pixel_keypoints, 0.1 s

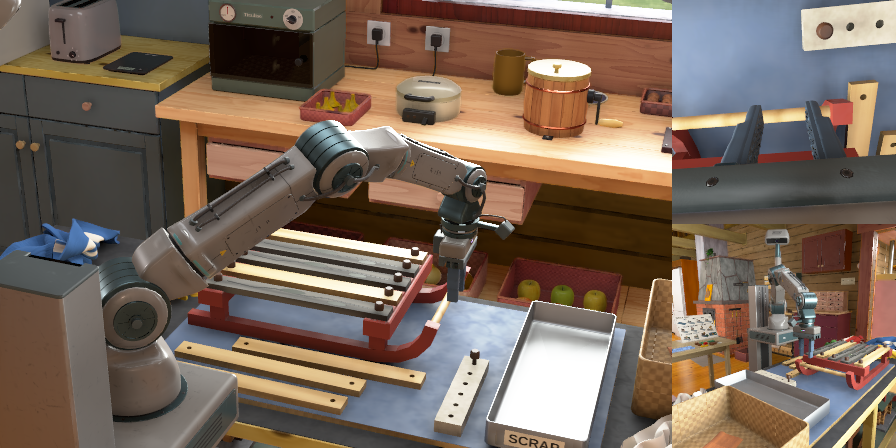R 227 125 2018, -1 91 42, -34 39 -86, 36. Base. Camera 1117, 1 -91 -42

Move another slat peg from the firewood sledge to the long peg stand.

R607491520607566519600585520 B500500500
